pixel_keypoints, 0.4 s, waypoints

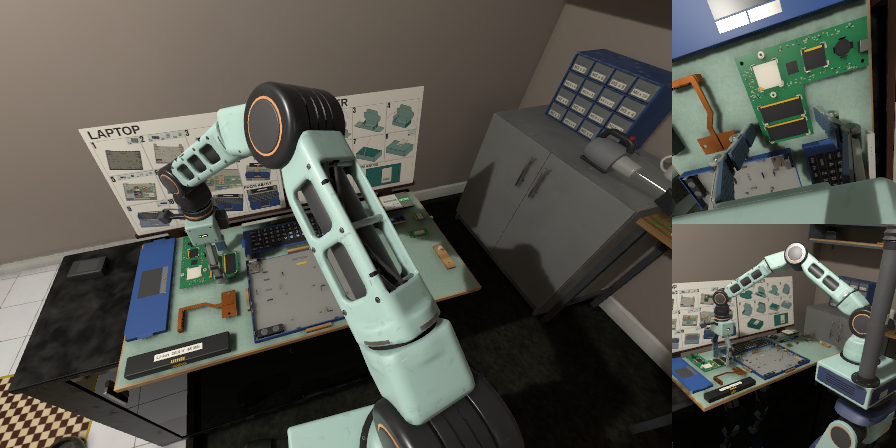R -303 99 796, 0 70 72, -27 -69 67, 100. Base. Camera 685, 0 -69 -72

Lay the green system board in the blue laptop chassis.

R373510504387584505385530504
